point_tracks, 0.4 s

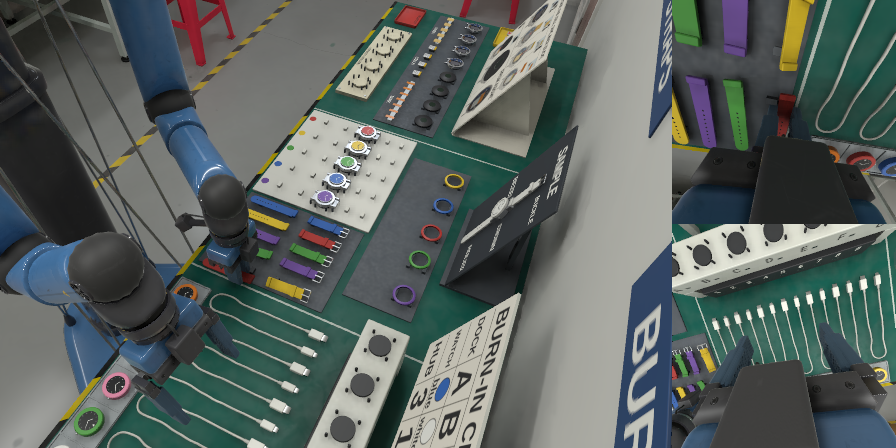R -177 210 683, 31 73 60, -50 67 -55, 94. L -193 96 1008, -3 63 78, -40 71 -58, 19. Camera 858, 2 -63 -78
0: (156.1, 324.3, 0.610)
1: (229.0, 345.2, 0.714)
2: (174.5, 416.4, 0.651)
10: (229.9, 234.3, 0.914)
11: (232.9, 278.7, 0.997)
12: (242.9, 263.8, 1.019)

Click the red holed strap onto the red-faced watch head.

0: (156.2, 324.4, 0.610)
1: (229.0, 345.2, 0.714)
2: (174.5, 416.5, 0.651)
10: (235.5, 212.7, 0.903)
11: (240.4, 255.8, 0.991)
12: (245.5, 248.2, 1.002)
